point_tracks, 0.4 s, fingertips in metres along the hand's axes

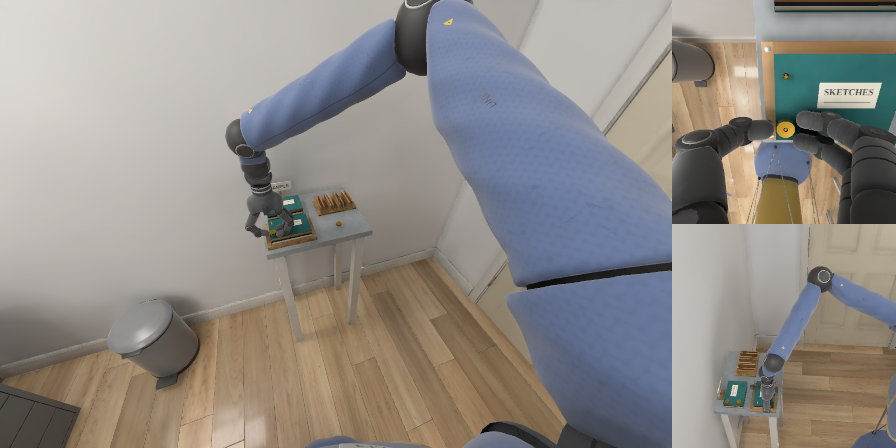R -225 35 799, 0 76 65, 97 -17 20, 24, tips 0 -24 159, 15 24 160, -15 23 160. Base. Camera 588, 0 -76 -65
0: (265.1, 205.5, 0.720)
1: (265.5, 233.8, 0.794)
2: (278.2, 231.7, 0.803)
3 thumb: (0.000, -0.024, 0.159)
4 index: (0.015, 0.024, 0.160)
5 middle: (-0.015, 0.023, 0.160)
base: (0.000, 0.000, 0.000)

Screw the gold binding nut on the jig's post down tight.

0: (265.6, 206.8, 0.723)
1: (268.0, 237.0, 0.788)
2: (276.3, 230.9, 0.813)
3 thumb: (0.000, -0.023, 0.158)
4 index: (0.015, 0.021, 0.159)
5 middle: (-0.015, 0.020, 0.159)
